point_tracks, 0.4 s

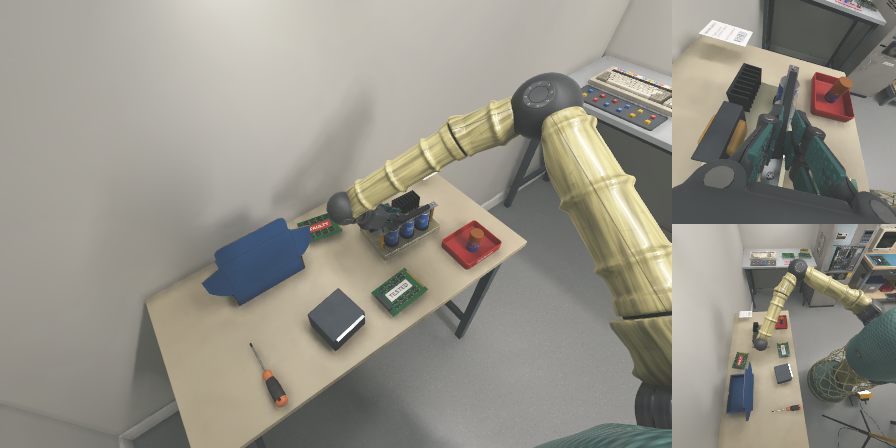R 181 -19 1061, 71 9 70, 49 65 -58, 14. Base. Camera 970, -9 -63 -77
0: (369.2, 212.3, 0.977)
1: (391.0, 213.3, 1.071)
2: (397.5, 220.3, 1.051)
base: (0.000, 0.000, 0.000)

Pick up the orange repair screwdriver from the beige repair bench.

0: (369.7, 213.0, 0.981)
1: (387.6, 210.4, 1.087)
2: (401.6, 225.5, 1.044)
